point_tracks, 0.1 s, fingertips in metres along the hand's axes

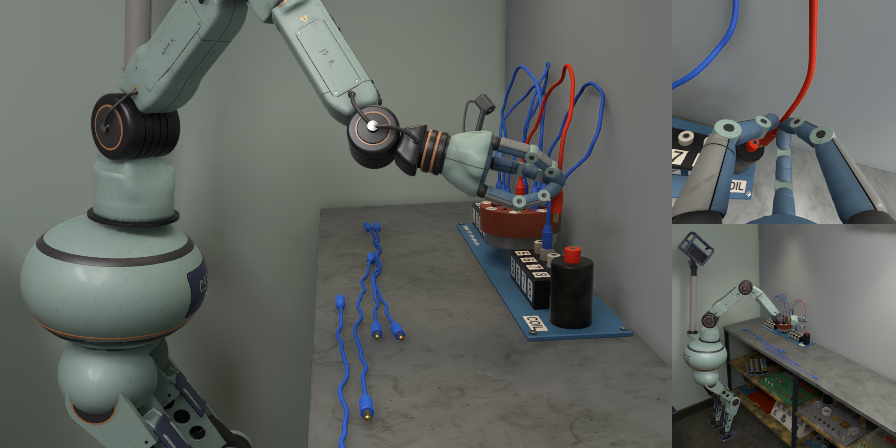R 293 -57 1031, 96 25 -13, -19 20 -96, 1, tips 0 -15 145, 2 1 146, -7 3 143. Base. Camera 432, -5 -97 -25
0: (465.5, 159.1, 1.047)
1: (552.3, 179.3, 1.041)
2: (553.6, 181.6, 1.021)
3 thumb: (0.000, -0.015, 0.145)
4 index: (0.002, 0.001, 0.146)
5 middle: (-0.007, 0.003, 0.143)
base: (0.000, 0.000, 0.000)

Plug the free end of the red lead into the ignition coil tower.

0: (476.3, 169.7, 1.048)
1: (563.4, 187.0, 1.045)
2: (565.5, 190.3, 1.020)
3 thumb: (0.000, 0.000, 0.137)
4 index: (-0.018, -0.011, 0.130)
5 middle: (0.008, -0.005, 0.133)
